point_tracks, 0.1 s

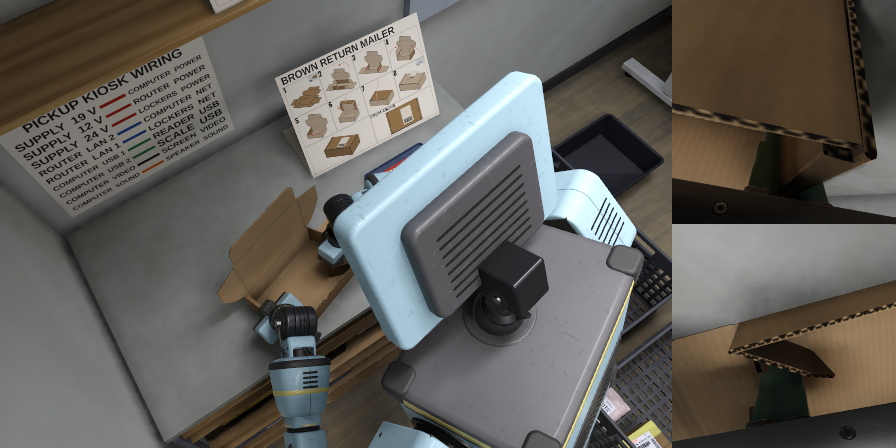R 4 103 1421, -5 59 80, -61 62 -49, 0. L -171 216 1373, -43 5 90, -61 72 -33, 9. Base. Camera 2134, -6 -47 -88
0: (339.5, 236.7, 1.325)
1: (339.1, 261.6, 1.426)
2: (334.2, 266.8, 1.417)
10: (281.1, 317.6, 1.265)
11: (260.0, 317.2, 1.369)
12: (267.9, 308.0, 1.378)
base: (0.000, 0.000, 0.000)

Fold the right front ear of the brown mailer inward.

0: (340.2, 243.3, 1.317)
1: (339.9, 268.0, 1.418)
2: (335.0, 273.3, 1.408)
10: (281.1, 317.5, 1.265)
11: (261.3, 315.6, 1.370)
12: (266.7, 309.2, 1.376)
